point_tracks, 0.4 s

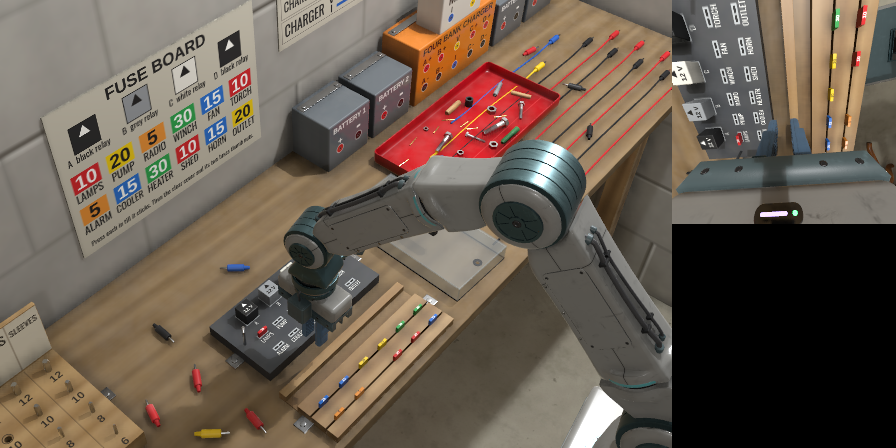R -34 173 1336, -2 69 72, 75 49 -44, 18. Base. Camera 1150, 1 -69 -72
0: (314.0, 283.6, 1.249)
1: (304.9, 325.3, 1.345)
2: (322.6, 338.3, 1.328)
base: (0.000, 0.000, 0.000)

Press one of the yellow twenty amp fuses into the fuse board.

0: (363.6, 301.7, 1.240)
1: (351.3, 342.6, 1.335)
2: (369.8, 355.8, 1.318)
